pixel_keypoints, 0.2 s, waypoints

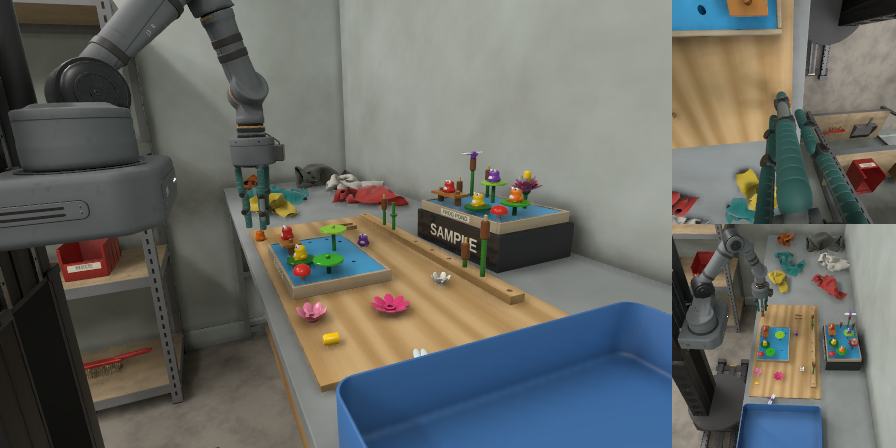R -184 -5 899, 3 96 26, -50 24 -83, 35. Base. Camera 279, -5 -96 -26

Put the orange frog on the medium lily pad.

R419427504430496503415504504 B500500500
